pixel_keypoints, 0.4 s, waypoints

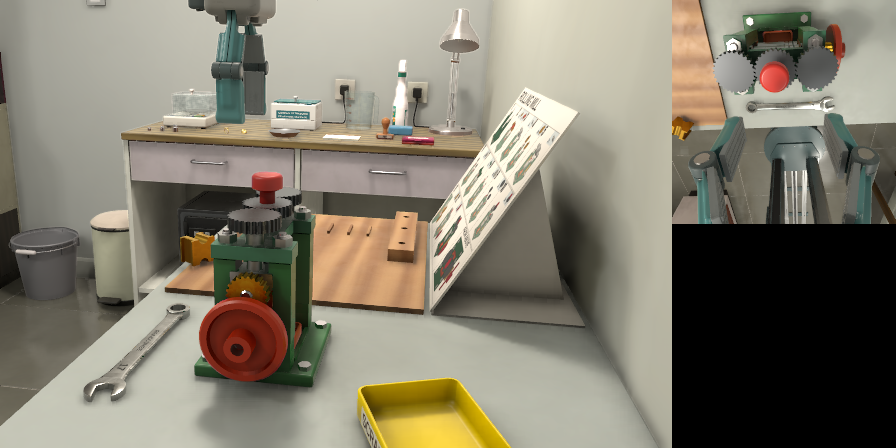R -92 -114 618, -3 96 28, -15 27 -95, 65. Base. Camera 336, 3 -96 -28

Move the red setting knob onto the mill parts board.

R431218535439393519422410548
